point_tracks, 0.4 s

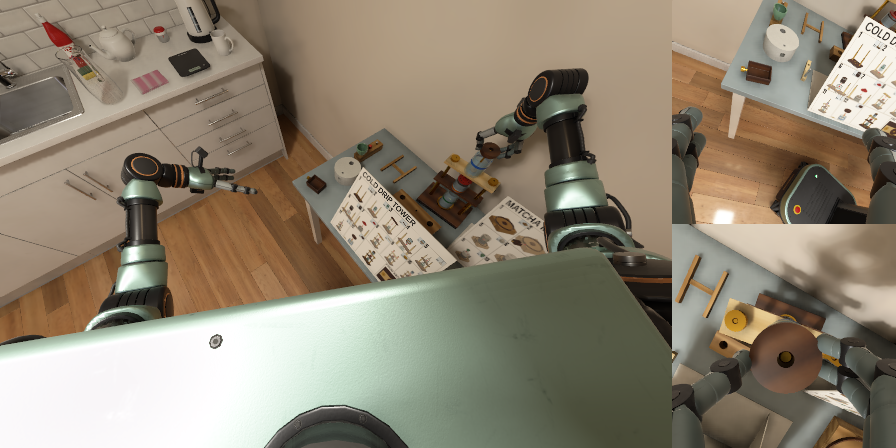R 486 -234 703, 8 23 97, 93 32 -16, 49, tips 0 -33 145, 12 34 147, -12 33 146. L -299 -130 699, 65 -5 76, 69 46 -56, 126, tips 0 75 145, 12 -74 147, -12 -74 147. Base. Camera 890, 0 -43 -90
0: (517.0, 123.1, 0.586)
1: (478.6, 145.4, 0.708)
2: (501.7, 151.4, 0.697)
3: (0.000, -0.033, 0.145)
4: (0.012, 0.034, 0.147)
5: (-0.012, 0.033, 0.146)
10: (196.3, 177.1, 0.607)
11: (250.6, 190.0, 0.658)
12: (229.2, 173.5, 0.740)
13: (0.000, 0.075, 0.145)
14: (0.012, -0.074, 0.147)
15: (-0.012, -0.074, 0.147)
base: (0.000, 0.000, 0.000)

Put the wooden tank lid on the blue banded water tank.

0: (514.2, 126.6, 0.595)
1: (479.2, 148.6, 0.716)
2: (497.1, 153.3, 0.707)
3: (0.000, -0.018, 0.141)
4: (0.012, 0.021, 0.145)
5: (-0.012, 0.021, 0.143)
10: (196.3, 177.1, 0.607)
11: (250.6, 190.0, 0.658)
12: (229.2, 173.4, 0.740)
